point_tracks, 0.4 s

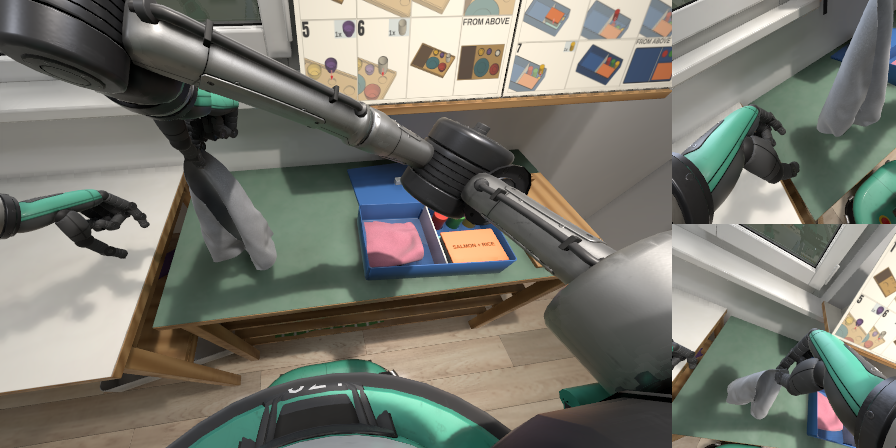R -193 -98 343, -22 54 81, 4 -83 56, 0, tips 14 38 124, 17 49 125, 6 45 63, -10 43 56, -22 42 51. L -373 23 438, 32 60 73, -12 79 -60, 32, tips 15 -14 125, 15 -79 125, 6 -44 74, -10 -40 66, -22 -39 59. Base. Head -8 49. Camera 567, 1 -59 -81
0: (171.2, 62.7, 0.245)
1: (197.0, 158.8, 0.337)
2: (202.0, 149.4, 0.348)
3: (0.014, 0.038, 0.124)
4: (0.017, 0.049, 0.125)
5: (0.006, 0.045, 0.063)
6: (-0.010, 0.043, 0.056)
7: (-0.022, 0.042, 0.051)
10: (51.7, 189.0, 0.350)
11: (120.5, 247.6, 0.422)
12: (138.5, 224.0, 0.453)
13: (0.015, -0.014, 0.125)
14: (0.015, -0.079, 0.125)
15: (0.006, -0.044, 0.074)
16: (-0.010, -0.040, 0.066)
17: (-0.022, -0.039, 0.059)
base: (0.000, 0.000, 0.000)
head: (-0.140, 0.856)

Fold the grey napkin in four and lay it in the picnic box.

0: (159.2, 46.3, 0.235)
1: (192.2, 151.8, 0.326)
2: (194.9, 142.4, 0.337)
3: (0.017, 0.058, 0.116)
4: (0.021, 0.030, 0.116)
6: (-0.010, 0.044, 0.055)
7: (-0.021, 0.041, 0.051)
10: (51.7, 189.0, 0.350)
11: (120.4, 247.7, 0.422)
12: (138.5, 224.0, 0.453)
17: (-0.021, -0.039, 0.059)
head: (-0.142, 0.853)
